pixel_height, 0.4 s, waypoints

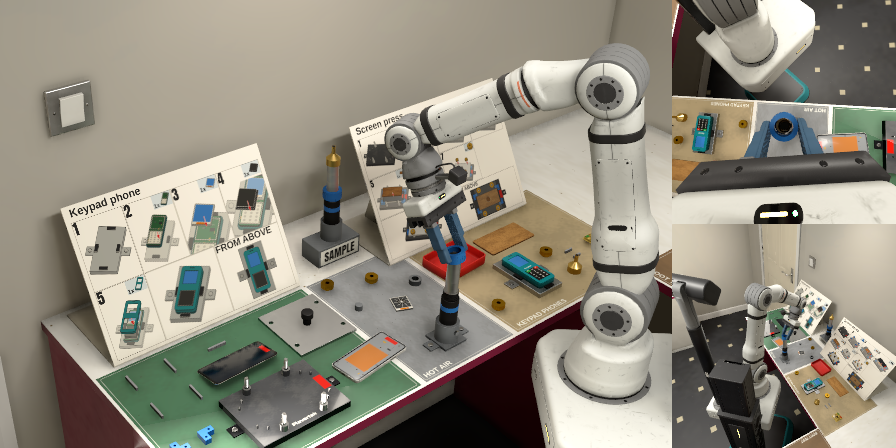R 239 1021 1511, 39 88 -28, -67 7 -74, 38. Base. Camera 1223, 2 54 84, 100 -3 0

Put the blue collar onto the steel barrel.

R453253195500500500462
